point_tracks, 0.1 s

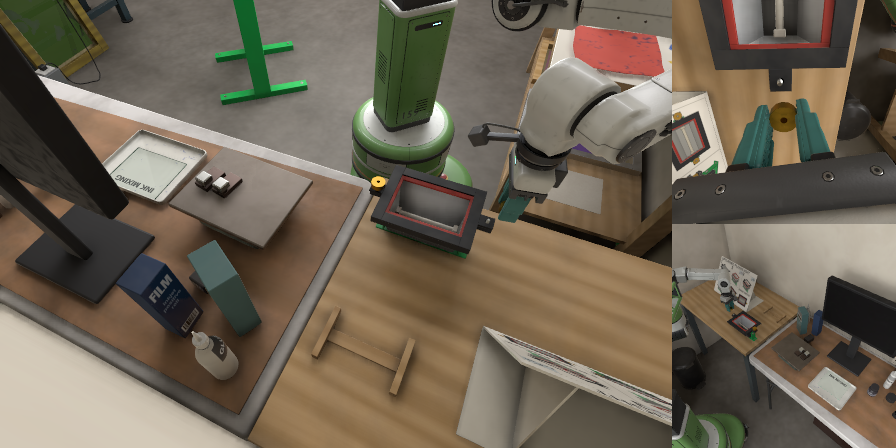R 299 -29 658, 3 58 82, 26 -79 55, 27. Base. Camera 692, -3 -58 -81
0: (535.6, 156.0, 0.560)
1: (507.8, 216.6, 0.645)
2: (507.9, 195.9, 0.671)
base: (0.000, 0.000, 0.000)

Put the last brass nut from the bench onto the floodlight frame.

0: (523.3, 150.0, 0.558)
1: (499.6, 205.6, 0.650)
2: (494.9, 196.7, 0.661)
